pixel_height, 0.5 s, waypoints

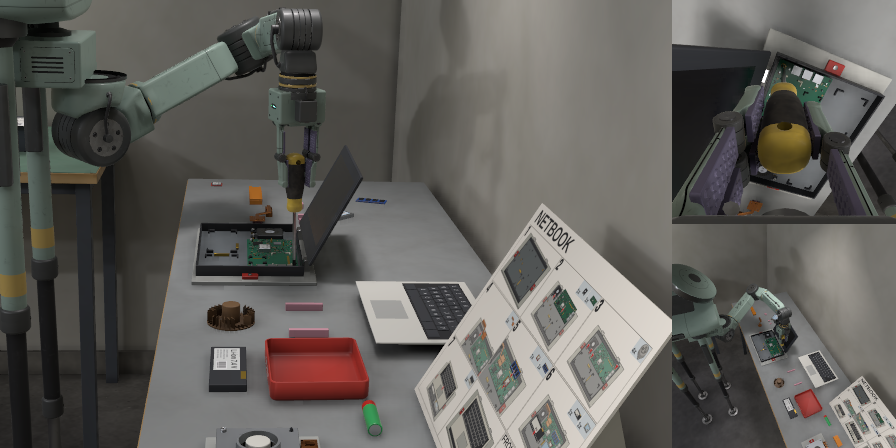R -53 406 1708, 1 100 0, -90 1 -44, 31. Base. Camera 592, 1 28 96, 100 -4 0

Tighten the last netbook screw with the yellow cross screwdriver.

R296176182500553501491 B500500500
